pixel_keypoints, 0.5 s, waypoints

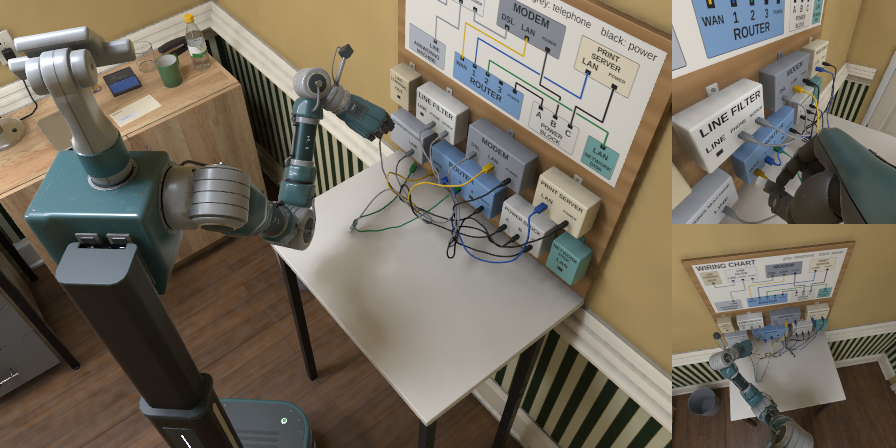R 116 -235 1464, 43 20 88, 76 46 -47, 0, tips 16 37 124, 16 59 125, 7 45 63, -11 43 56, -22 42 51. Base. Camera 1248, -8 -64 -76

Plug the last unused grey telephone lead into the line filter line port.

R545312523564342517569348516t501508498i501492497m500501501r500500500l500500500 B500500500
